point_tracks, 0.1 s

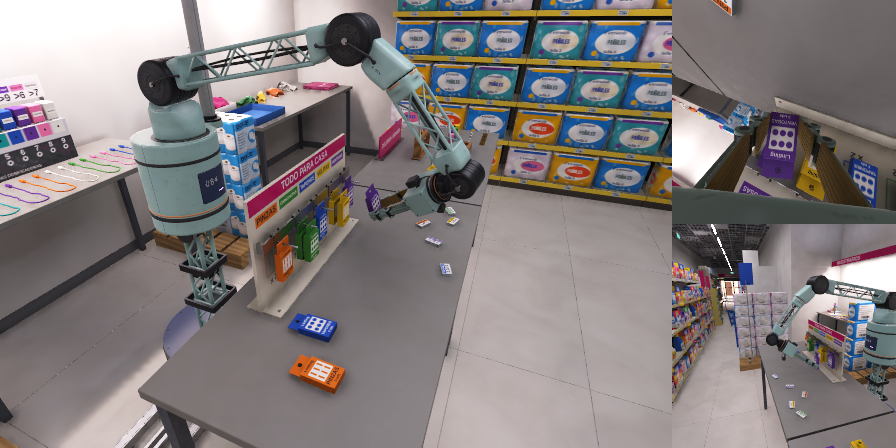R 153 -53 1304, -59 21 78, -50 67 -55, 54. Base. Camera 1574, -1 -87 -50
0: (405.4, 198.7, 1.210)
1: (384.2, 200.7, 1.324)
2: (374.8, 214.8, 1.283)
base: (0.000, 0.000, 0.000)

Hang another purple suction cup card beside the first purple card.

0: (402.9, 194.9, 1.254)
1: (376.7, 199.7, 1.354)
2: (369.1, 209.5, 1.300)
